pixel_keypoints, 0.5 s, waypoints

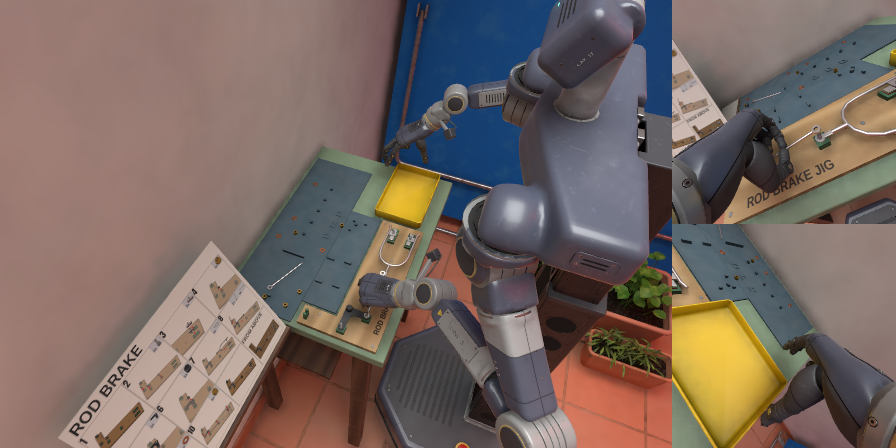R 215 -193 1394, 0 65 76, -100 2 -2, 96, tips 15 -12 123, 24 106 124, 6 107 125, -10 40 66, -22 39 60. L 94 177 1134, -5 44 90, 91 40 -14, 0, tips 18 -39 105, 20 -53 107, 7 -45 62, -10 -43 56, -22 -42 51. Base. Camera 1005, 0 -65 -76

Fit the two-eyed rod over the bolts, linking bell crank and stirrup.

R574357500588404500550405500t500500500i500500501m500500500r500500499l500500500 L543582498541608498531601499t498493497i501507497m500500500r500501500l501500500 B500500500
